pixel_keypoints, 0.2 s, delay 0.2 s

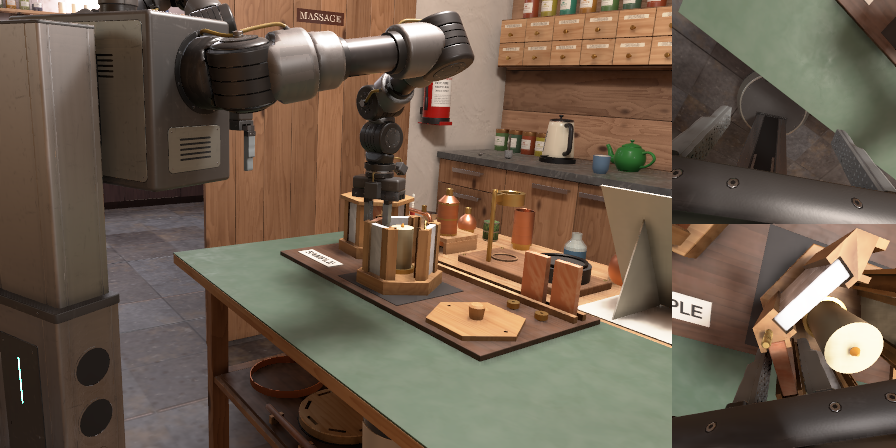R 93 12 1363, -3 97 22, 89 13 -43, 30. L -238 -135 1306, -4 97 23, 85 15 -50, 110. Base. Camera 1252, 3 -97 -23

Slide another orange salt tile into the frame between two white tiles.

R543410495 L390323500 B500500500
